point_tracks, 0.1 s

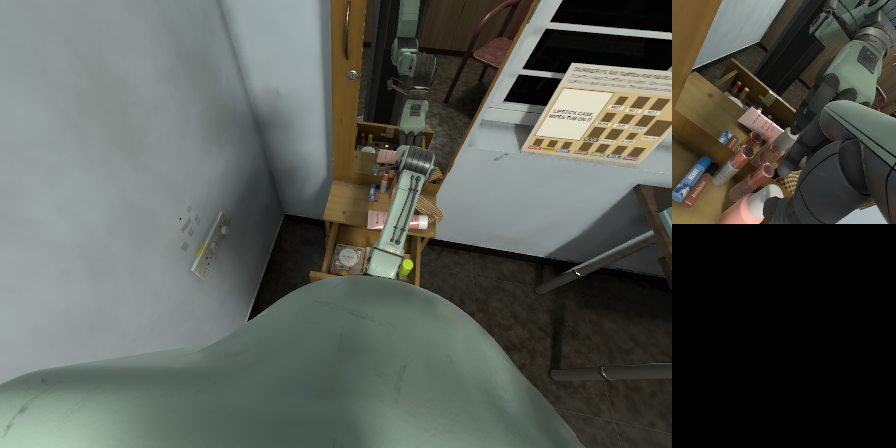R 219 -164 921, 7 43 90, 20 -89 41, 15, tips 19 32 149, 21 80 150, 8 53 89, -13 48 80. Base. Camera 1005, 0 -51 -86
0: (404.9, 151.4, 0.813)
1: (398.8, 179.1, 0.914)
2: (399.8, 170.8, 0.928)
3: (0.019, 0.032, 0.149)
4: (0.021, 0.080, 0.150)
5: (0.008, 0.053, 0.089)
6: (-0.013, 0.048, 0.080)
base: (0.000, 0.000, 0.000)

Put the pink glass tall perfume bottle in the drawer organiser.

0: (403.9, 151.7, 0.812)
1: (400.7, 179.0, 0.913)
2: (399.1, 170.4, 0.928)
3: (0.019, 0.032, 0.148)
4: (0.021, 0.081, 0.151)
